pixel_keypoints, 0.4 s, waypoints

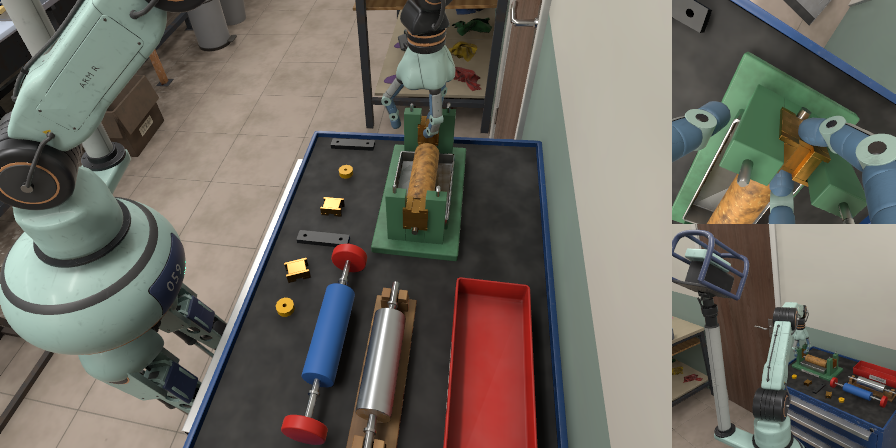R 161 -185 850, 12 67 73, 97 9 -24, 46, tips 0 -50 147, 19 9 148, -20 9 147. Base. Camera 1572, -12 -67 -74

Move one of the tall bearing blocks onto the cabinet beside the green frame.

R588221459572319462601320465t500500500i481496492m521495491 B500500500
